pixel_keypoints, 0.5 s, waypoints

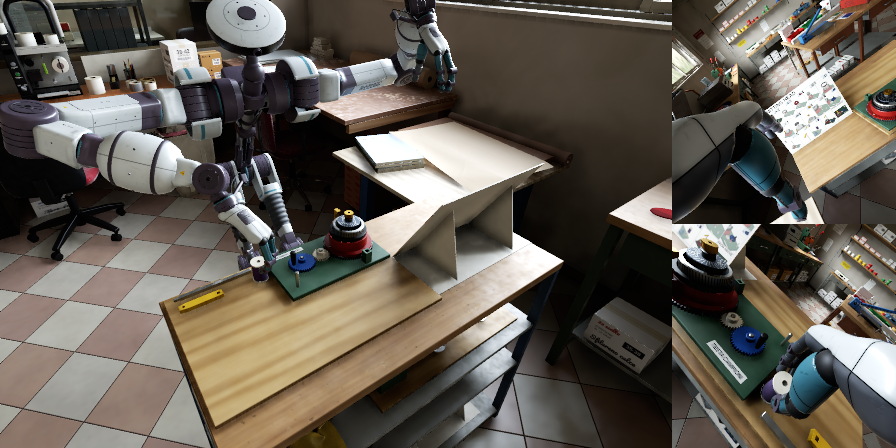R -209 102 1051, -1 83 55, 80 34 -49, 36, tips 21 26 154, 33 82 155, 9 82 155. L 306 -465 1264, 0 83 56, -49 -49 72, 119, tips 21 14 152, 30 -130 154, 6 -130 154. Base. Camera 746, 0 -83 -56

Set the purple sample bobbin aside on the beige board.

R418500500418551496428558504t501513498i500493498m500497498 B500500500
